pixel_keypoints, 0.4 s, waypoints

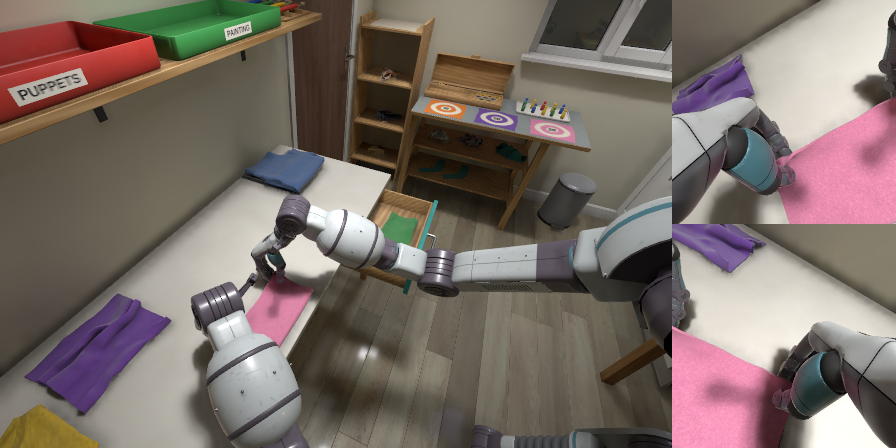R -188 164 979, 16 85 51, -89 -9 44, 9, tips 22 43 153, 29 73 154, 6 73 155. L -273 298 835, 25 72 65, 89 9 -45, 12, tips 22 -43 154, 30 -75 155, 6 -75 155. Base. Camera 1649, 4 -73 -68

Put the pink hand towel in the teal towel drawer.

R428526489440574498429569498t500494500i501506501m500506500 L373626486397664497385656497t499505500i500497500m500497500 B500500500
